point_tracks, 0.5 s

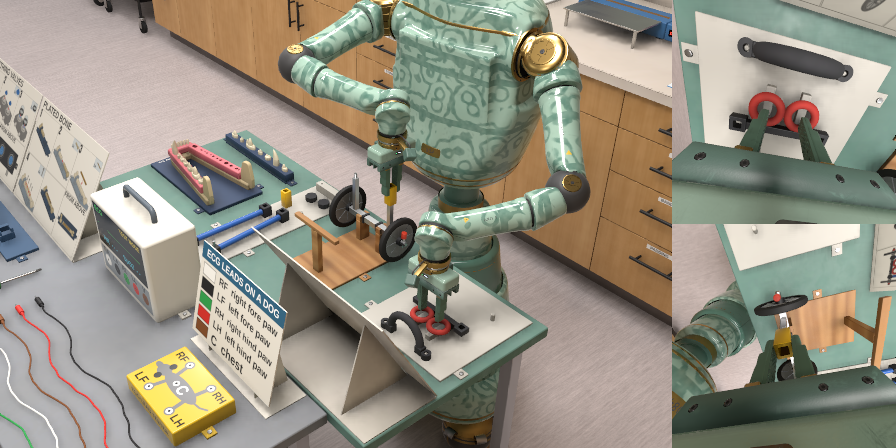R 130 -86 1904, 2 83 56, -79 36 -50, 22. L 210 189 1764, 2 83 56, -62 -43 66, 42. Base. Camera 1202, -2 -83 -56
0: (390.9, 142.5, 1.836)
1: (396.3, 184.2, 1.914)
2: (383.1, 190.0, 1.893)
10: (432.8, 265.2, 1.697)
11: (420.3, 301.8, 1.784)
12: (440.1, 315.9, 1.743)
base: (0.000, 0.000, 0.000)

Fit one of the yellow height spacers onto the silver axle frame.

0: (390.3, 165.8, 1.871)
1: (392.3, 207.3, 1.943)
2: (386.1, 210.2, 1.933)
10: (432.9, 265.3, 1.697)
11: (420.4, 301.9, 1.784)
12: (440.1, 316.0, 1.743)
